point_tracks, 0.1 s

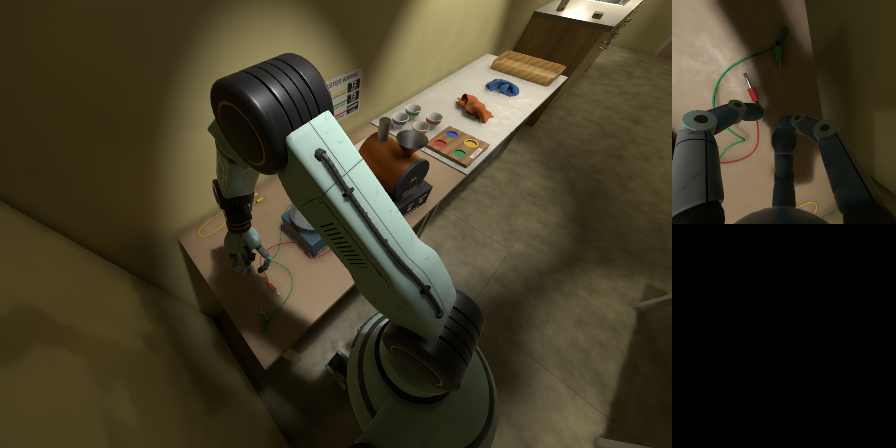R -260 137 689, -5 85 53, -100 -2 -6, 21, tips 0 -34 140, 1 0 142, 18 -10 95. Base. Camera 772, 0 -58 -82
0: (240.8, 235.9, 0.626)
1: (254.6, 269.1, 0.690)
2: (240.4, 269.1, 0.688)
3: (0.000, -0.034, 0.140)
4: (0.001, 0.000, 0.142)
5: (0.018, -0.010, 0.095)
base: (0.000, 0.000, 0.000)

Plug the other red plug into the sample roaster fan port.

0: (240.5, 241.0, 0.647)
1: (259.3, 271.6, 0.711)
2: (245.4, 275.2, 0.703)
3: (0.000, -0.035, 0.140)
5: (0.018, -0.010, 0.096)
